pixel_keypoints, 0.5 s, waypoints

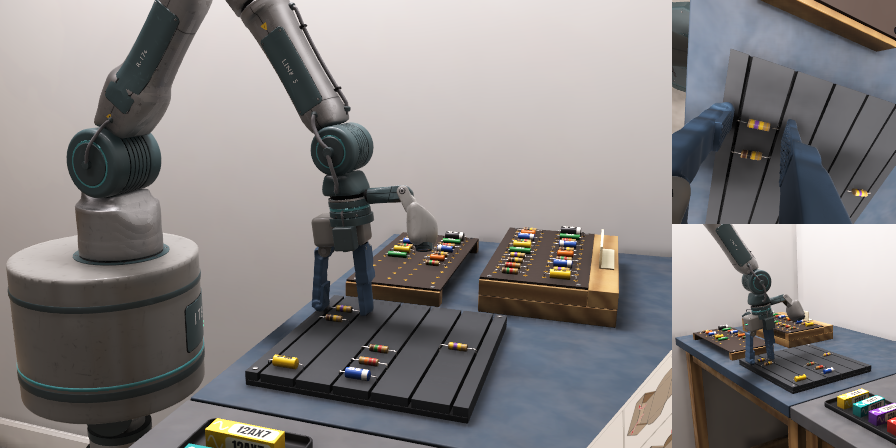R 41 128 1110, 13 98 18, 92 -5 -38, 60. Camera 394, -1 -97 -23

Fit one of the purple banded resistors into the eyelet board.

R516512500503622499546622502
